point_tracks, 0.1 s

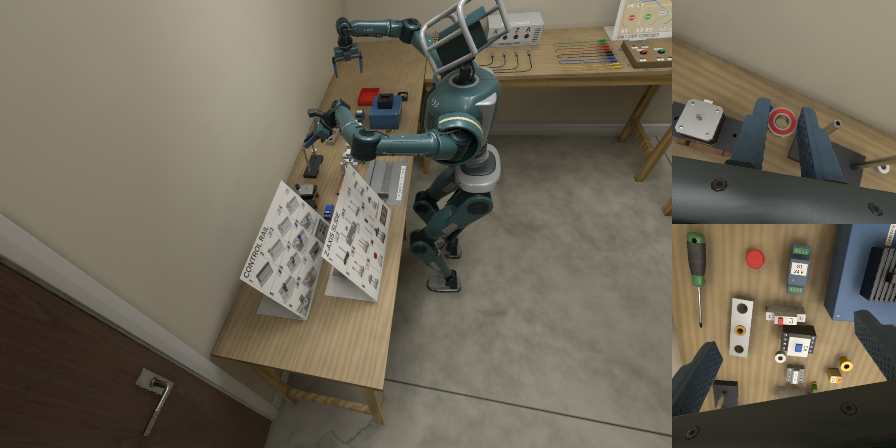R 63 -738 1636, 15 60 79, 98 -16 -7, 110. L -120 -339 1404, -66 48 57, -1 -77 63, 24. Base. Camera 1912, -16 -63 -76
0: (344.8, 46.4, 1.541)
1: (334.8, 73.8, 1.640)
2: (361.2, 68.7, 1.632)
10: (324.7, 123.2, 1.335)
11: (306.4, 138.7, 1.418)
12: (305.9, 145.2, 1.390)
base: (0.000, 0.000, 0.000)

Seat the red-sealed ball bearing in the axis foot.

0: (344.8, 46.4, 1.541)
1: (334.8, 73.9, 1.640)
2: (361.2, 68.8, 1.632)
10: (329.2, 118.3, 1.370)
11: (310.8, 134.8, 1.446)
12: (310.5, 137.7, 1.433)
